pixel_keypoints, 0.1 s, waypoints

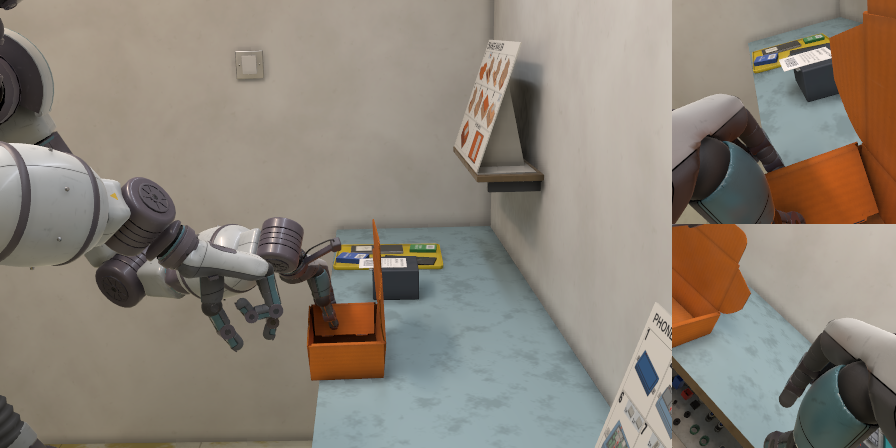R -125 163 1158, 20 94 27, 93 -27 25, 16, tips 22 33 153, 23 84 155, 9 54 93. L -9 188 1627, 36 88 32, 3 33 -94, 19, tips 22 -29 153, 23 -82 154, 9 -54 88. Base. Camera 1388, -3 -97 -24

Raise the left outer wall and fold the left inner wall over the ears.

R397550500403668500429655501t500500500i500499500m500500500 L475561498495636508495629496t500488498i501511498m500500497 B501500500
